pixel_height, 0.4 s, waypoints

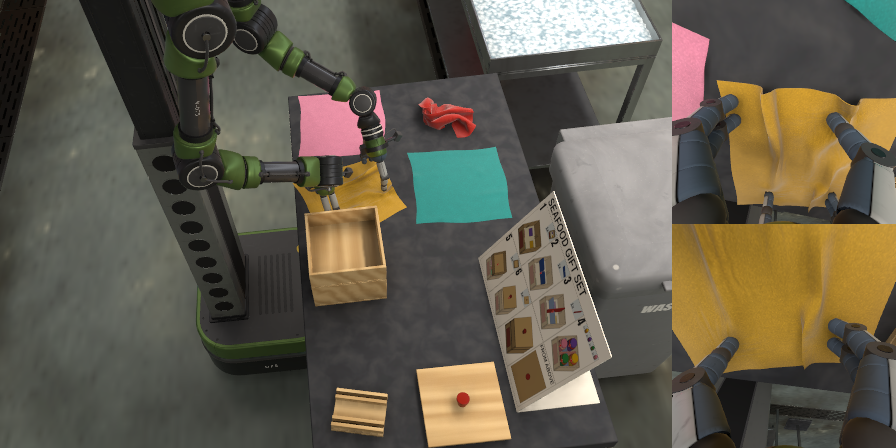R -133 1550 1164, 1 100 -1, 37 -1 -93, 99, tips 0 -60 145, 12 56 147, -12 57 147. L 11 1550 1276, 0 100 1, 38 1 -93, 97, tips 0 57 146, 12 -57 147, -12 -56 146. Base. Camera 1566, -5 81 58, 100 7 0

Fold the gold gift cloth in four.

R324203016500500500507t500497501i500506500m500506500 L376173015501500500514t500507500i500494500m500493500 B500500500
